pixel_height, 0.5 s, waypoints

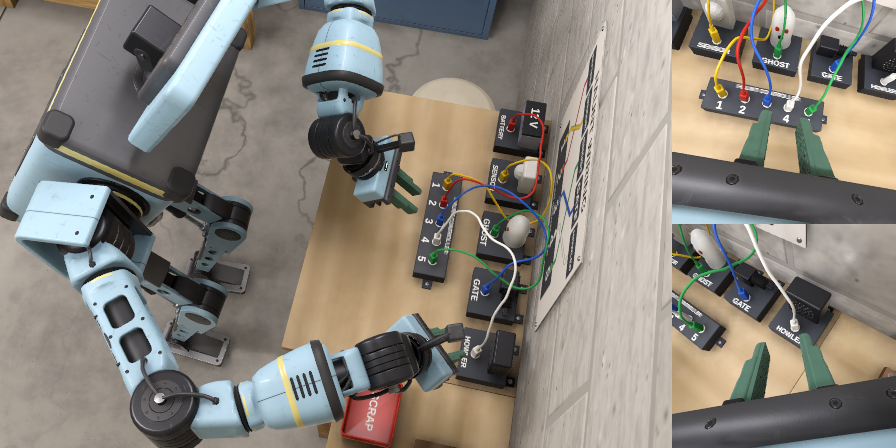R 165 1267 387, 55 76 34, 53 0 -85, 33. L 114 1265 654, 63 77 -15, -23 -1 -97, 27. Base. Camera 1412, -1 90 43, 100 2 0

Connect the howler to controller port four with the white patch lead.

R397310159500500500538 L399144163500500500546 B500500500
